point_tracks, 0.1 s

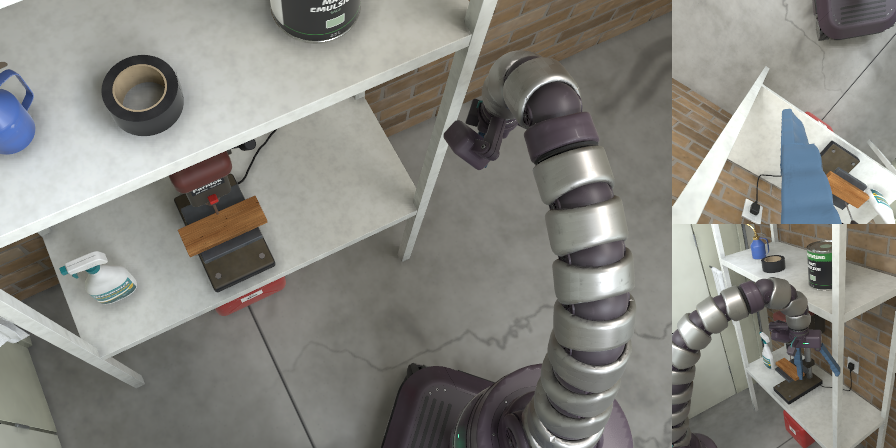R 264 -121 1368, -1 34 94, -32 89 -32, 116. Camera 2319, 1 -34 -94
0: (491.8, 127.1, 1.255)
1: (487.9, 125.9, 1.390)
2: (468.7, 189.6, 1.346)

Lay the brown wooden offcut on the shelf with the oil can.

0: (489.6, 133.3, 1.254)
1: (484.6, 132.5, 1.387)
2: (465.8, 192.2, 1.348)
